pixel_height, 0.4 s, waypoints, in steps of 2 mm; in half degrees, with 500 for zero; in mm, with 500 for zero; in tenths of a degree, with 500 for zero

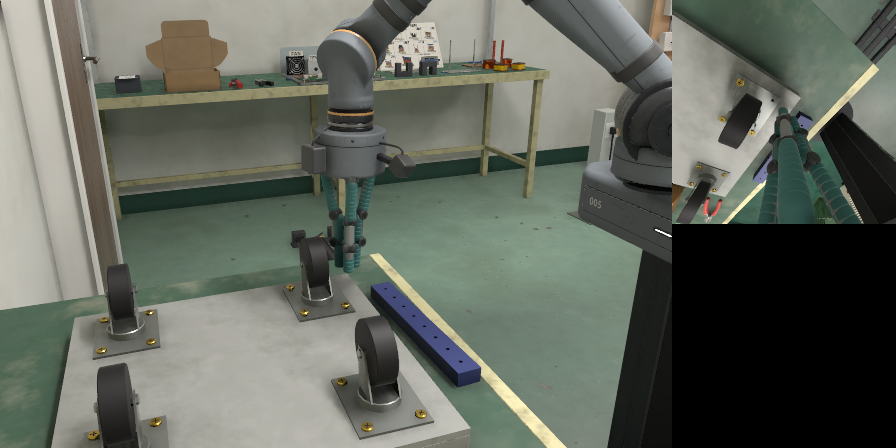R 10 365 801, -3 100 -3, -7 3 100, 11. Base. Camera 1215, -1 36 93, 100 2 0

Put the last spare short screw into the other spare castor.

R328263423498502504489 B500499500
